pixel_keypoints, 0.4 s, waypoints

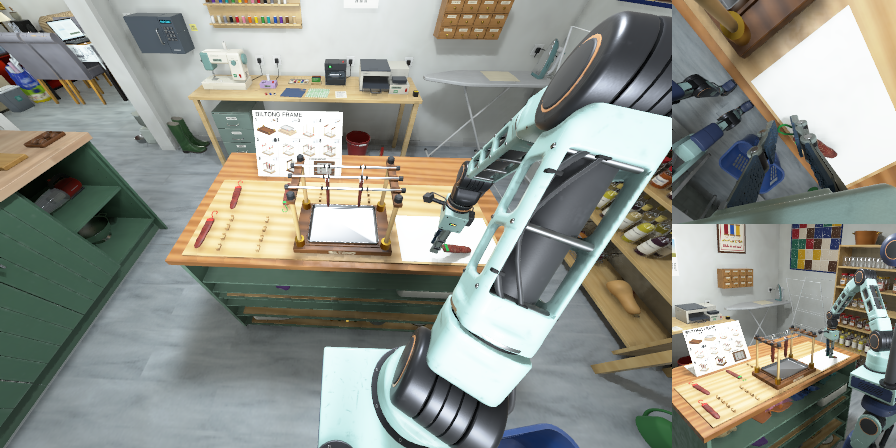R 336 67 754, 0 65 76, 39 -70 60, 25. Base. Camera 718, 0 -65 -76

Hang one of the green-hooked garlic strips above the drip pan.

R640479405621525420622513414 B500500500
